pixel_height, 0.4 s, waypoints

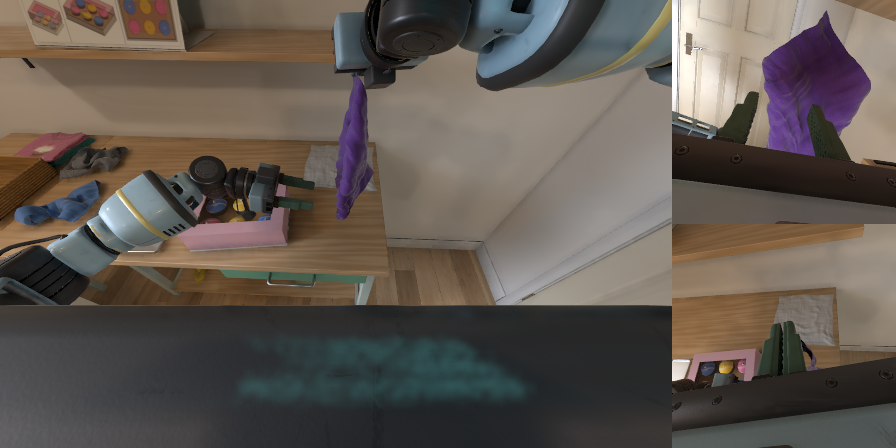R 38 132 429, -17 51 84, 98 1 19, 2. L -64 369 373, 97 25 1, -1 1 100, 55. Base. Head 0 52. Camera 574, 0 79 62, 100 0 0

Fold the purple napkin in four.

R358066443519500504503 L308194205500500501500 B500500500 E500500
